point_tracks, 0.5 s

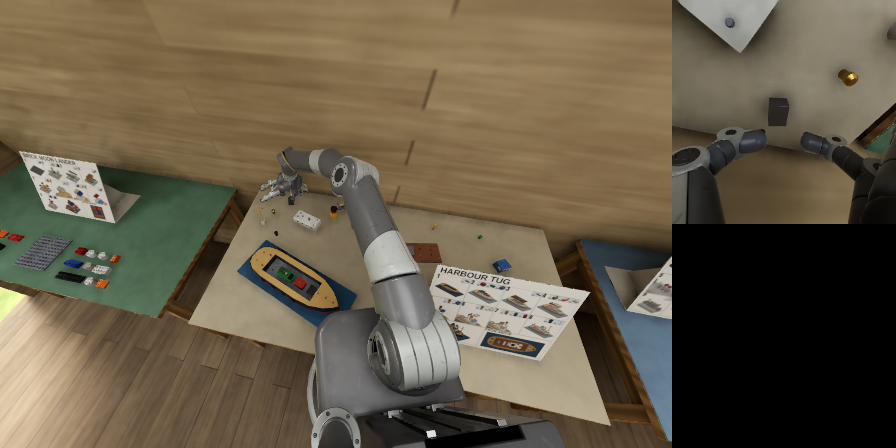R -230 -144 1160, -20 36 91, -97 7 -24, 37, tips 0 -31 158, 30 125 157, 0 29 160, -30 125 157. Base. Camera 927, 0 -57 -82
0: (288.5, 180.8, 1.050)
1: (293.9, 193.4, 1.166)
2: (282.2, 193.9, 1.153)
3: (0.000, -0.031, 0.158)
4: (0.030, 0.125, 0.157)
5: (0.000, 0.029, 0.160)
6: (-0.030, 0.125, 0.157)
base: (0.000, 0.000, 0.000)

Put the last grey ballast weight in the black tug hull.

0: (288.7, 183.8, 1.065)
1: (294.6, 196.0, 1.181)
2: (282.9, 196.2, 1.169)
